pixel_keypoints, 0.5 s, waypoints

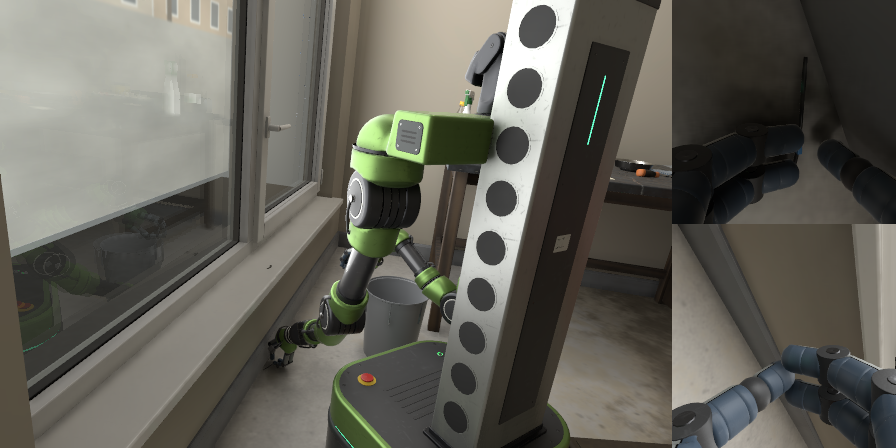R 34 148 1587, -73 33 60, -38 -92 5, 0, tips 0 -3 144, 12 7 142, -12 7 142. L -207 491 1584, -33 81 49, -67 -56 48, 10, tips 0 29 146, 12 2 139, -12 2 139. Camera 967, 10 -95 -29

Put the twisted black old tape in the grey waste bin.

R534546500t500502499i500498499m500499499 L450674502440706500443712503t500500500i500500500m500500500
